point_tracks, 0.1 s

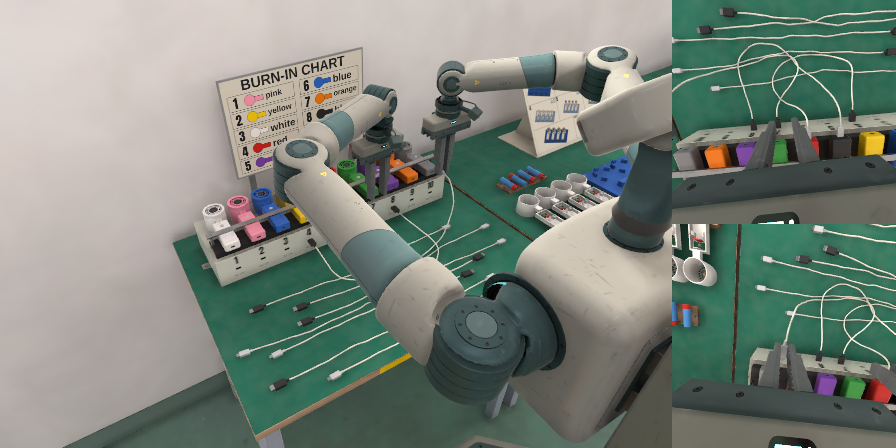R 298 -156 1276, 5 78 62, -87 34 -36, 12. L 111 -86 1220, 4 77 63, -84 37 -39, 29. Base. Camera 1657, -5 -78 -62
0: (445.0, 128.9, 1.202)
1: (445.1, 166.1, 1.282)
2: (436.2, 169.5, 1.270)
10: (376.8, 152.4, 1.144)
11: (368.7, 194.3, 1.211)
12: (383.4, 188.2, 1.230)
base: (0.000, 0.000, 0.000)

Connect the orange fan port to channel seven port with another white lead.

0: (429.2, 137.8, 1.209)
1: (428.6, 174.9, 1.287)
2: (423.0, 177.0, 1.280)
10: (360.8, 160.0, 1.109)
11: (353.5, 203.2, 1.173)
12: (366.4, 195.1, 1.199)
